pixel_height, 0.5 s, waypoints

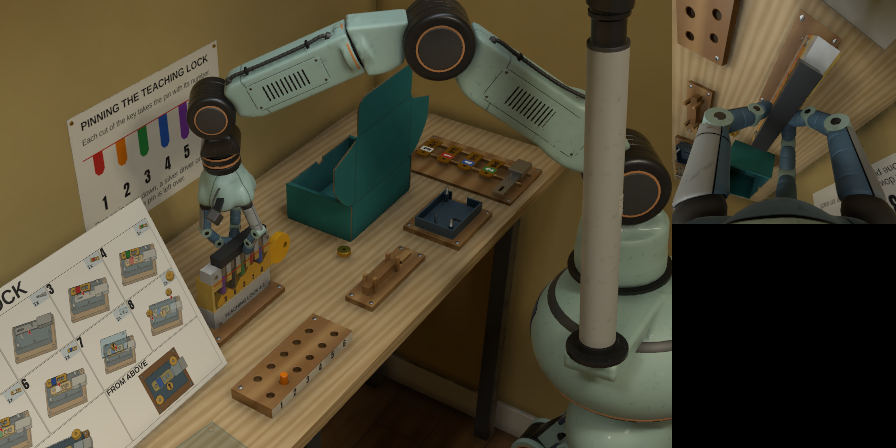R -163 965 1335, 8 100 2, -81 5 59, 13, tips 0 -23 146, 6 9 141, -4 9 141. Base. Camera 1101, 0 57 82, 100 0 0

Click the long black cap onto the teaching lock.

R235240138500500500487t500514494i490491494m511490493 B500500500
